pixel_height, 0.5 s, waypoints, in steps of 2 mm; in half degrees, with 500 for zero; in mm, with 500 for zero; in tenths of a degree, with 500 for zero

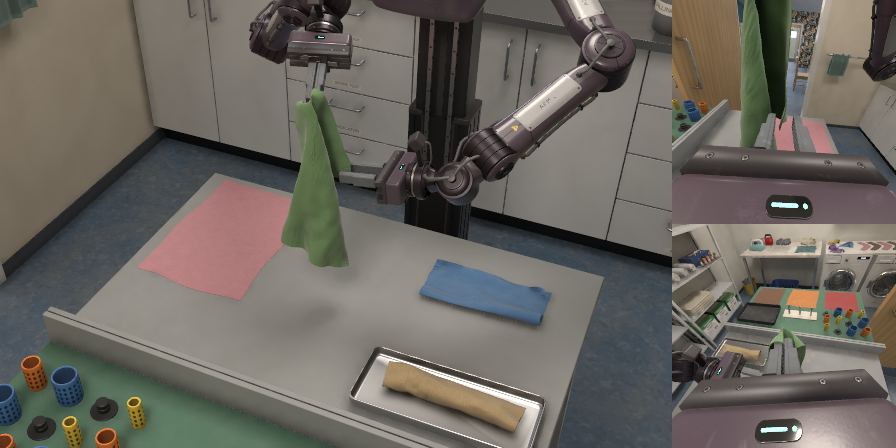R -50 773 1342, -13 47 -87, -99 0 15, 2. L 13 931 1332, -91 14 38, 38 0 92, 24. Base. Camera 2069, -1 62 78, 100 1 0

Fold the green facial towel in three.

R312095648500500500498 L348172569499500500485 B500500500
